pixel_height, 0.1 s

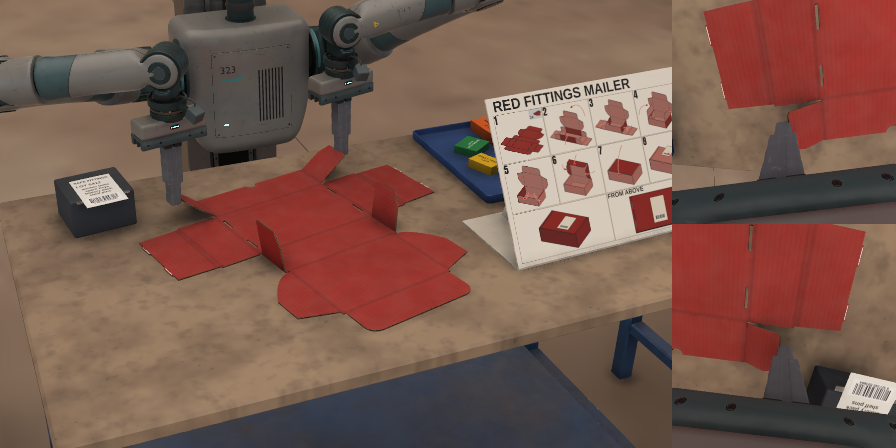R -297 865 1643, -1 100 0, -82 -1 -58, 0. L 17 865 1864, 1 100 1, -81 1 -58, 0. Base. Camera 917, 0 49 87, 100 -1 0

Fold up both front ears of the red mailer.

R184184069503500496500 L330143069498500503501 B500500500
